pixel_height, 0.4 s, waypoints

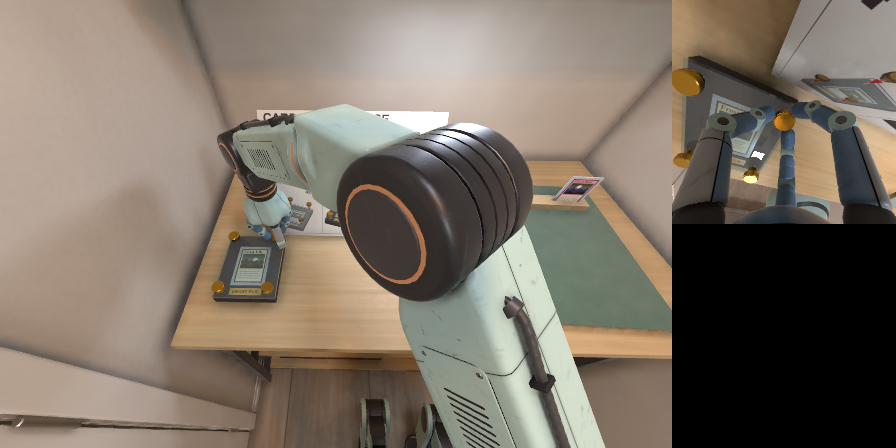R -143 521 375, 1 100 0, 100 -1 -9, 26, tips 0 -21 146, 21 6 146, -14 14 146. Base. Camera 571, 0 79 62, 100 0 0

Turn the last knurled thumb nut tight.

R271229074500459500517t500492500i506508500m489501500 B500500500
